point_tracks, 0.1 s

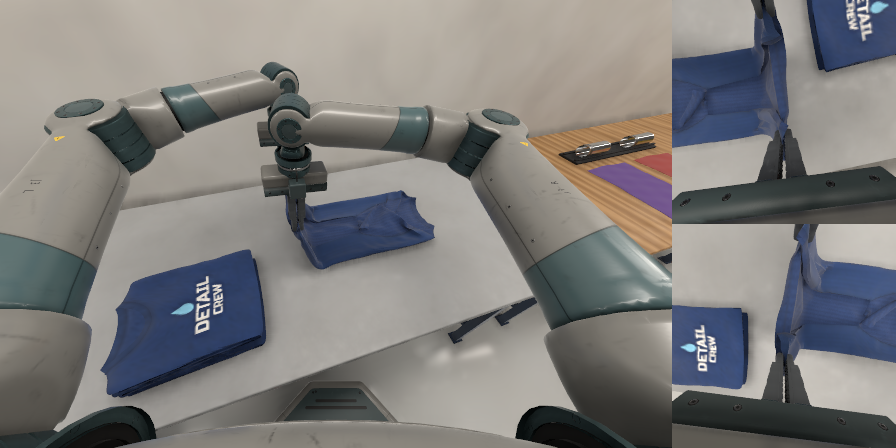R -98 1 569, -8 68 73, 96 -14 24, 4. L -152 -145 700, -9 68 73, -96 14 -25, 6. Base. Head 0 48. Camera 1434, 0 -67 -75
0: (294.3, 185.6, 0.482)
1: (291.8, 224.2, 0.566)
2: (301.4, 222.9, 0.572)
10: (283.3, 140.0, 0.612)
11: (282.3, 176.9, 0.696)
12: (290.6, 176.1, 0.703)
base: (0.000, 0.000, 0.000)
head: (0.000, 0.838)

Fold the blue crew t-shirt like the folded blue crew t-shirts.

0: (295.0, 185.5, 0.482)
1: (292.3, 224.1, 0.566)
2: (301.8, 222.8, 0.572)
10: (283.8, 139.9, 0.612)
11: (282.8, 176.8, 0.696)
12: (290.8, 176.0, 0.703)
base: (0.007, -0.023, 0.002)
head: (-0.001, 0.835)
